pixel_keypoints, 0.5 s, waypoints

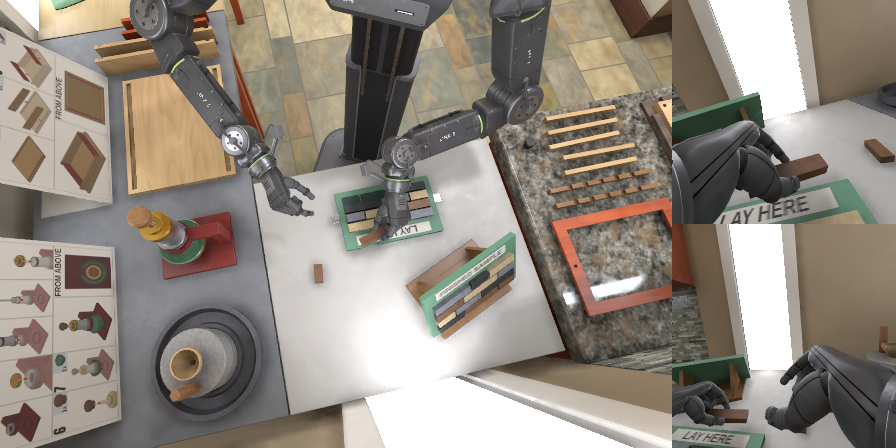R -58 -44 804, 79 35 50, -1 83 -56, 19, tips 12 17 104, 13 62 105, 5 37 62, -9 34 56, -18 33 50. L 107 20 892, -37 60 71, -41 -79 45, 9, tips 13 -25 104, 13 -54 105, 6 -37 53, -8 -34 48, -18 -34 44. Base. Camera 938, 0 -28 -96

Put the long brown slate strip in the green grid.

R426437500t500500500i500500501m500500499r500500500l501500500 L576400576543444555546453557t501489497i501509497m500500500r500500501l500500500 B500500500
